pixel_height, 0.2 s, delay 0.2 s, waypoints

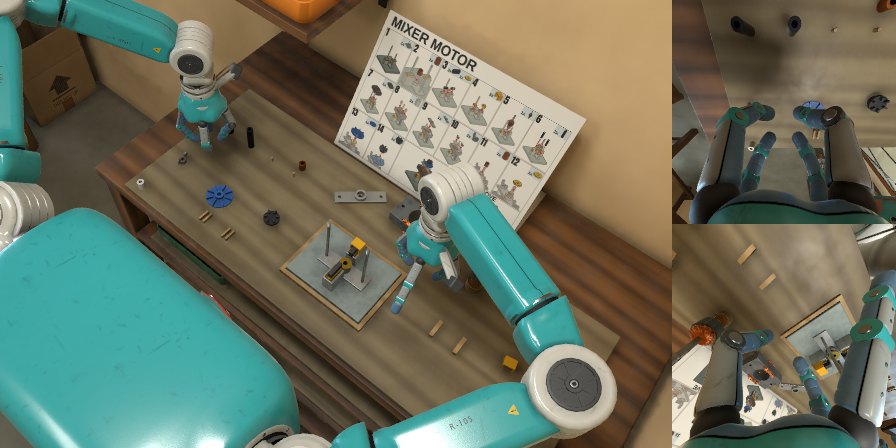R 193 885 494, 0 100 1, -84 -1 54, 35, tips 0 -24 123, 96 0 109, 0 24 123, -96 0 108. L -193 914 784, 0 100 0, 100 0 9, 32, tips 0 23 123, 22 0 123, 0 -22 123, -23 0 123. Base. Camera 1034, 5 84 54, 100 -6 0

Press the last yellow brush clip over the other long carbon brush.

R462288175499493499499t500500500i500500500m500501499r500500500 L207135120t500500500i500500500m500500500r500500500 B500500500
